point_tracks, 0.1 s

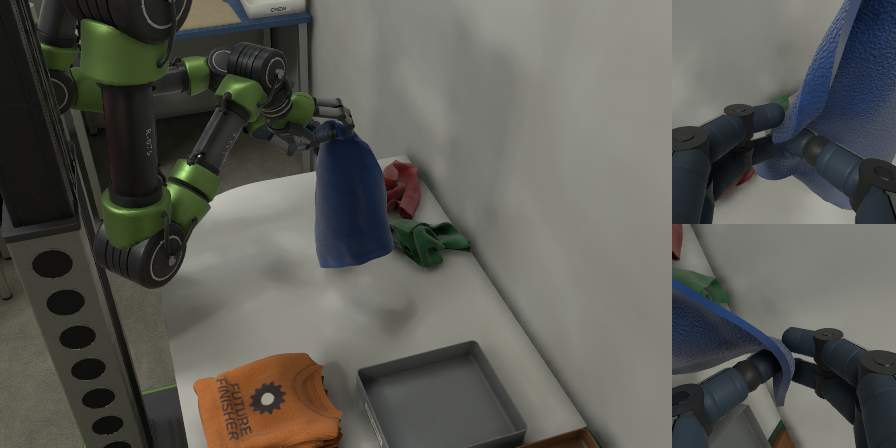R 14 -175 1351, 81 16 57, 55 -57 -61, 0, tips 0 -8 141, 12 7 144, -12 8 144. L -45 -171 1502, 91 37 18, -25 85 -47, 0, tips 0 6 142, 12 -8 145, -12 -8 144. Base. Camera 1152, 0 -76 -65
0: (288.0, 112.3, 1.283)
1: (339.8, 131.9, 1.357)
2: (345.8, 124.9, 1.345)
3: (0.000, -0.008, 0.141)
4: (0.012, 0.007, 0.144)
5: (-0.012, 0.008, 0.144)
10: (258.9, 116.7, 1.481)
11: (312.0, 143.4, 1.498)
12: (314.6, 135.7, 1.507)
13: (0.000, 0.006, 0.142)
14: (0.012, -0.008, 0.145)
15: (-0.012, -0.008, 0.144)
base: (0.000, 0.000, 0.000)

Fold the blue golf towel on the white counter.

0: (286.4, 105.6, 1.293)
1: (340.6, 123.3, 1.362)
2: (345.9, 115.8, 1.350)
3: (0.000, 0.014, 0.128)
4: (0.012, -0.011, 0.135)
5: (-0.012, -0.010, 0.135)
10: (259.8, 129.9, 1.492)
11: (314.7, 151.8, 1.498)
12: (316.7, 144.9, 1.510)
13: (0.000, -0.017, 0.128)
14: (0.012, 0.011, 0.135)
15: (-0.012, 0.010, 0.135)
